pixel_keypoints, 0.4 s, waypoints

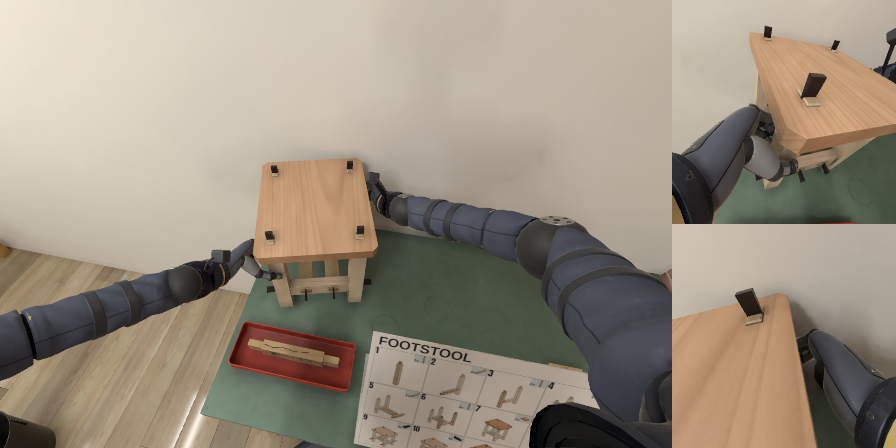R 37 -71 895, -72 25 65, 29 -74 61, 39, tips 15 20 124, 21 72 125, 4 76 126, -12 72 122, -28 74 109. L -138 98 749, 75 38 54, 7 77 -63, 37, tips 15 -20 125, 21 -72 126, 4 -72 126, -13 -72 122, -27 -75 109. Base. Head -11 51. Camera 835, 0 -63 -77

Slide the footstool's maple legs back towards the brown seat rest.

R546441499510468505514454493t503526493i500487497m501492498r500495499l500496500 L394535499441570508442550492t500486497i500509498m500506499r500506500l500510500 B500500501 E500500
